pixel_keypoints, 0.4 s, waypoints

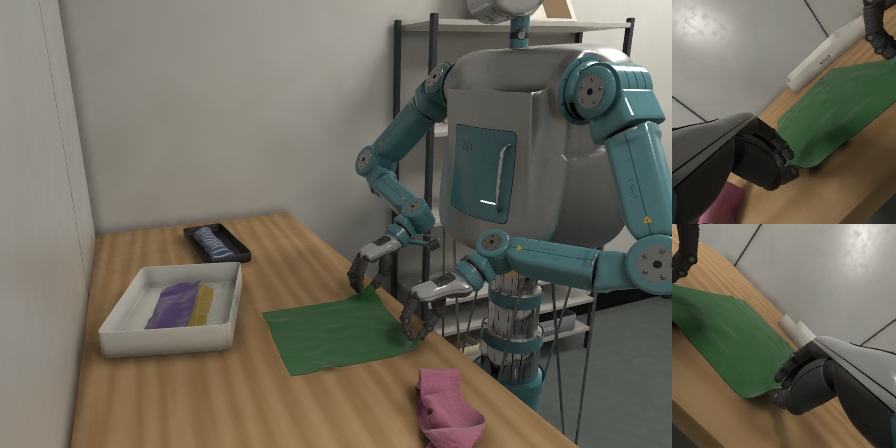R 70 155 1230, -25 96 13, -86 -15 -49, 12, tips 15 34 124, 21 61 125, 5 61 125. L 159 214 1024, -27 94 20, 92 19 34, 10, tips 15 -34 124, 21 -59 125, 4 -60 125. Base. Camera 532, -2 -96 -29

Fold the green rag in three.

R539522495539595503521594498t500492500i500507500m500507500 L595574499591659503570658497t500508500i500491500m500493500 B500500500
